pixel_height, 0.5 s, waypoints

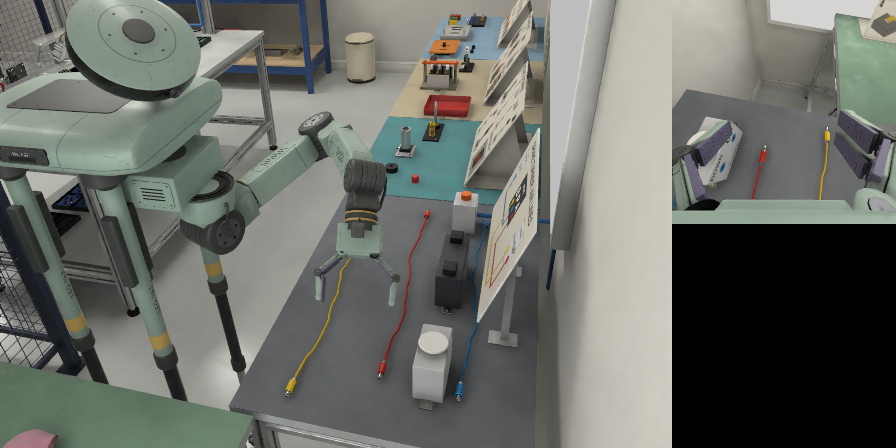R -16 717 811, -13 69 -71, -99 -6 12, 120. Base. Camera 918, -4 55 83, 100 7 0

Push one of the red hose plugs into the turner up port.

R379288168523484492500 B500500500
